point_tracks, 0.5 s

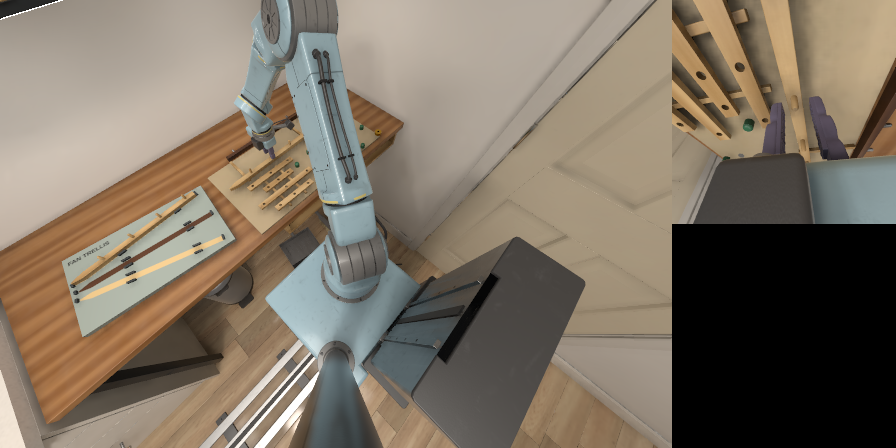R -230 -248 798, 0 44 90, -73 -61 29, 26. Base. Camera 1546, 0 -44 -90
0: (260.5, 125.6, 0.690)
1: (274.7, 156.9, 0.791)
2: (266.3, 150.2, 0.805)
base: (0.000, 0.000, 0.000)

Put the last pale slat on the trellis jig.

0: (262.5, 132.1, 0.715)
1: (275.9, 161.6, 0.817)
2: (267.8, 155.0, 0.830)
